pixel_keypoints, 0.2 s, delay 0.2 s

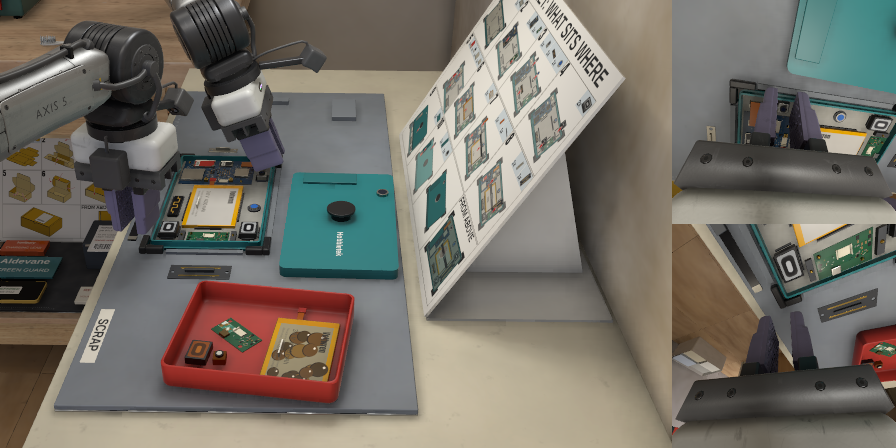R -217 -10 868, -1 85 53, 97 12 -19, 17. L -88 -90 1022, 34 80 50, -1 53 -84, 17. Base. Camera 518, 1 -85 -53

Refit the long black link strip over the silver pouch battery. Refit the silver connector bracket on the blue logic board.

R291298590289440581320441588 L375239536407372536410354535 B500500500
